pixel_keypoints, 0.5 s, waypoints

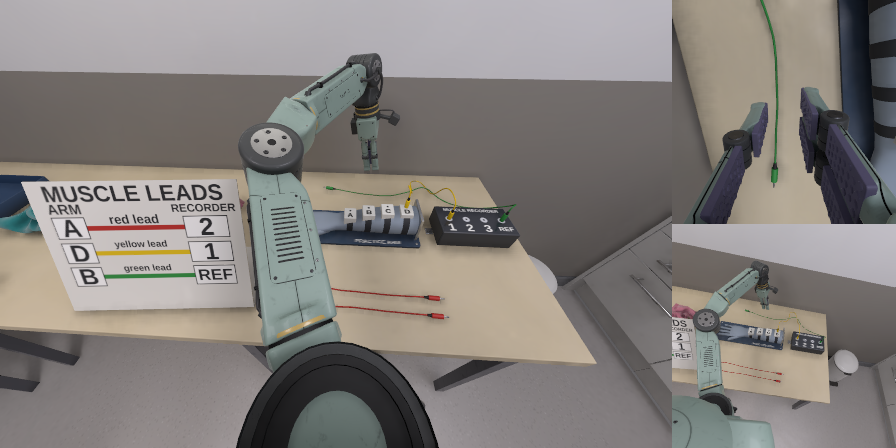R 112 -198 711, 19 68 71, -19 73 -66, 27. Base. Camera 531, 0 -68 -73

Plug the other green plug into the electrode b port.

R487365595488410588485421591 B500500500
